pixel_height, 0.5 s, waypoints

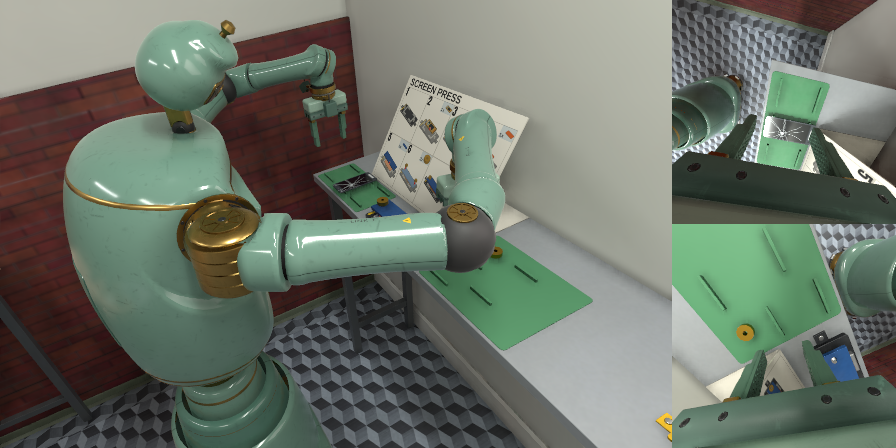R 198 562 757, -1 100 1, -99 -1 -17, 48. L -84 509 1170, 0 100 0, 90 0 43, 71. Base. Camera 646, -7 57 82, 99 13 0

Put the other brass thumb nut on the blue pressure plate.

R492239040500515499500 L329137137 B500500500
